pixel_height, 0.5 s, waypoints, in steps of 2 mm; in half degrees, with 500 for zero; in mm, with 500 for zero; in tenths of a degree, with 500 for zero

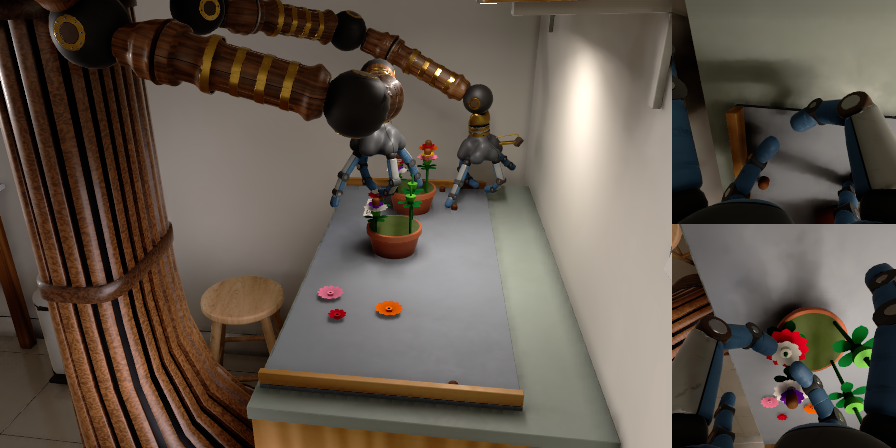R 87 526 1358, 0 100 0, 48 0 -88, 28, tips 0 -24 163, 122 0 174, 0 24 163, -121 0 174. L 417 641 1656, 12 99 9, 61 0 -79, 26, tips 0 24 163, 146 0 158, 0 -22 162, -142 0 161. Base. Camera 1511, -1 41 91, 100 3 0

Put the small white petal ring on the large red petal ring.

R377192493500500500485t500503498i500500500m500496497r500500500 L489189436500500500499t500499500i501500500m500498501r495500496 B500500500
